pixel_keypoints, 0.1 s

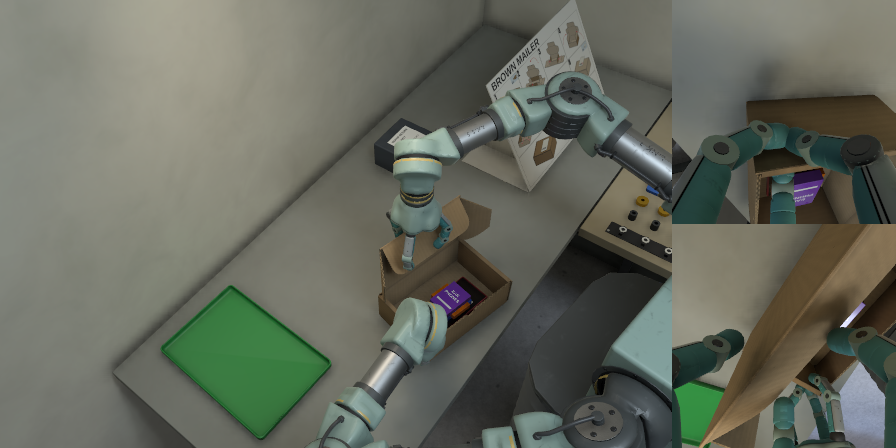R 155 45 1261, 8 63 77, 66 55 -52, 69, tips 0 -42 146, 38 22 147, -36 21 147. L 164 235 1276, 12 29 95, -96 -22 19, 4, tips 0 8 144, 7 1 145, -13 -9 146. Base. Camera 1208, -8 -63 -77

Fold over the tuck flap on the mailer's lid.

R581467488562508490597549487t500495500i506499499m496503500 L582664500571673502591680499t500482488i471512476m528518477 B500500500
